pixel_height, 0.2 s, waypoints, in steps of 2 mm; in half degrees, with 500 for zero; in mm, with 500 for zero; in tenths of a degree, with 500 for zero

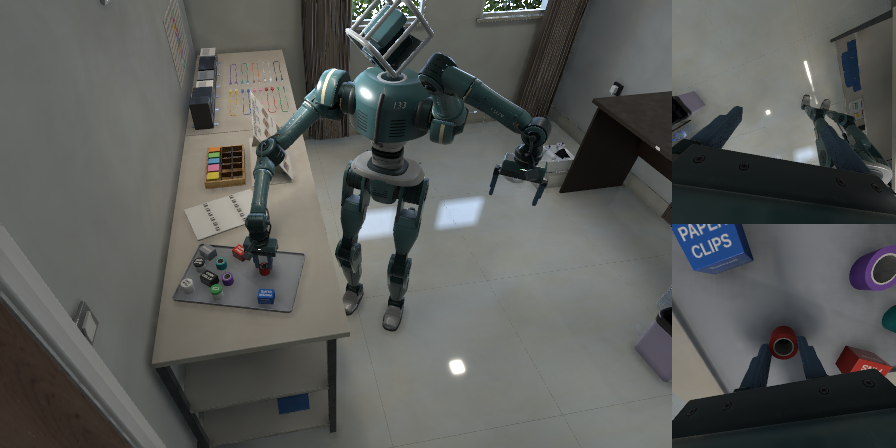R -261 1144 1016, 0 100 0, -99 -1 12, 38. L 513 768 949, 0 100 0, -92 0 40, 110. Base. Camera 1984, 0 68 73, 100 0 0

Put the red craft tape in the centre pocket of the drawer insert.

R262260431500500500490 L512194608
